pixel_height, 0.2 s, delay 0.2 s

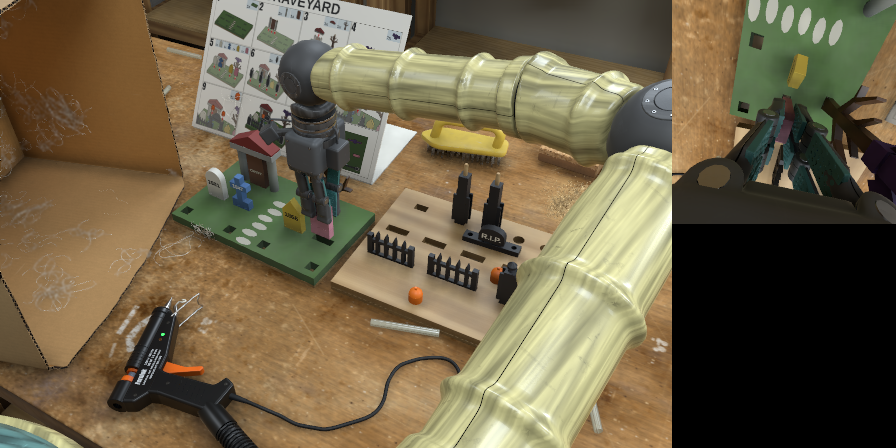R -53 689 832, 0 100 0, 56 0 83, 11. Base. Camera 782, -3 66 75, 100 4 0

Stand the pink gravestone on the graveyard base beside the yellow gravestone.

R320207090500500500495 B500500500
